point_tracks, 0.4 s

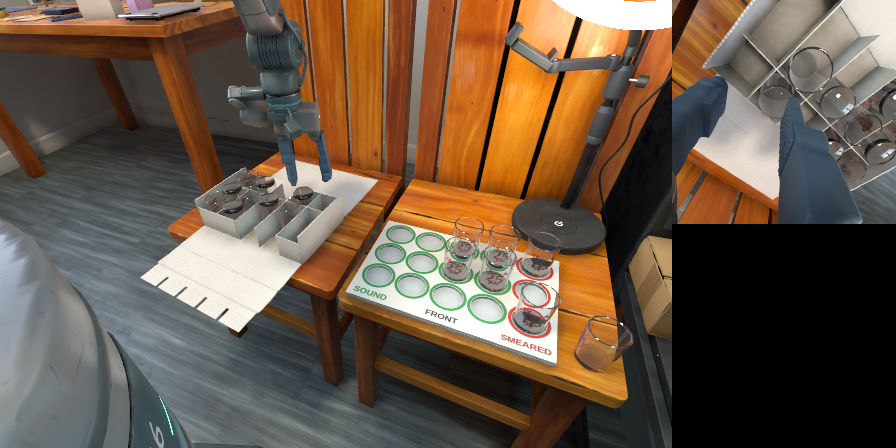R -82 -97 733, 7 80 60, -100 4 7, 54. Base. Camera 901, -7 -78 -62
0: (286.9, 120.2, 0.661)
1: (313.2, 175.5, 0.730)
2: (278.1, 177.1, 0.735)
base: (0.000, 0.000, 0.000)

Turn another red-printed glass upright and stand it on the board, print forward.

0: (278.0, 120.3, 0.667)
1: (304.9, 175.3, 0.736)
2: (270.7, 175.6, 0.745)
